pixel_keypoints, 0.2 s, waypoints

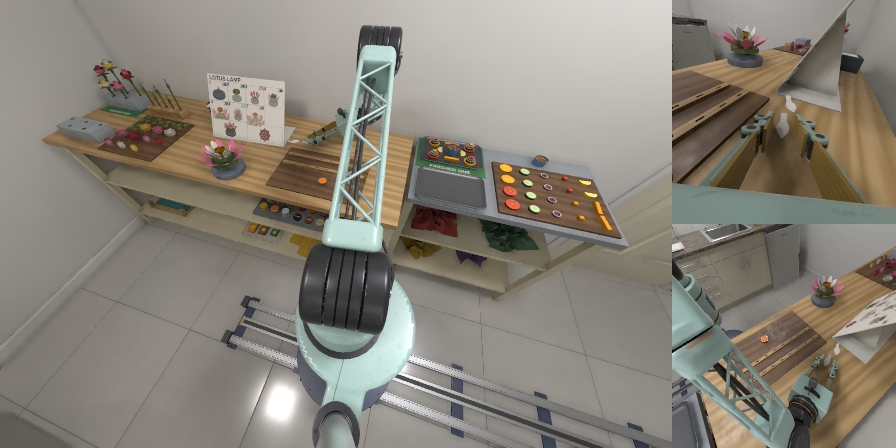R -131 -462 1212, -91 28 32, -4 -81 58, 39. Base. Camera 745, 0 -58 -81

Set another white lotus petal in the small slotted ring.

R495359501475377502475368502 B500500500
